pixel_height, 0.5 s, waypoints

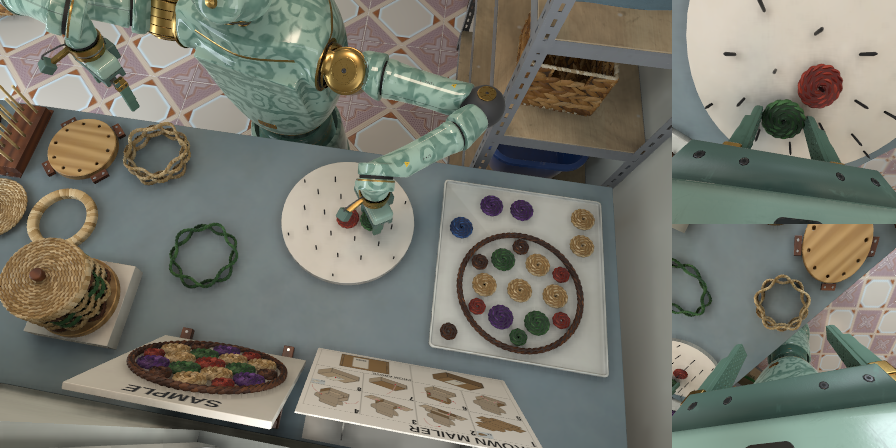R -497 860 701, 0 100 -1, -75 0 66, 110. L 72 1088 489, 0 100 -1, -39 1 92, 57. Base. Camera 1140, -1 92 40, 100 1 0

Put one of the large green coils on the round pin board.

R115089281500500500500 L370220039500500500492 B500500500
